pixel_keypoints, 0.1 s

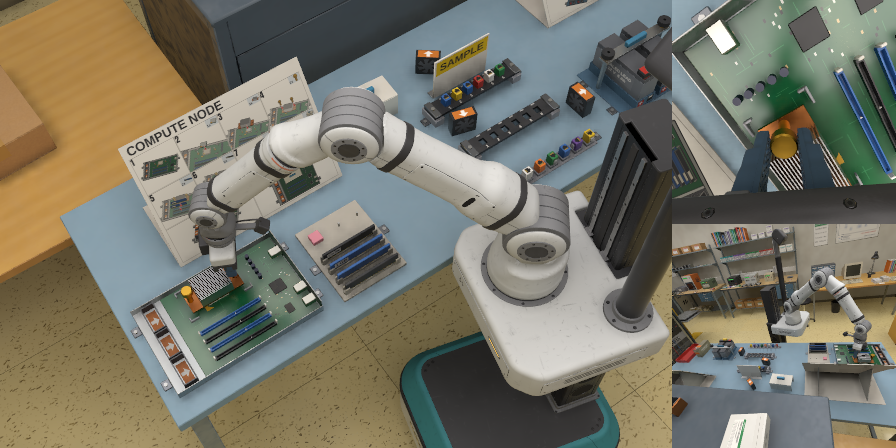R -218 85 1727, 6 53 84, 12 83 -54, 23. Base. Camera 1558, -6 -54 -84

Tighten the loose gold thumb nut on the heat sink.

R384516500394543502395579497 B500500500
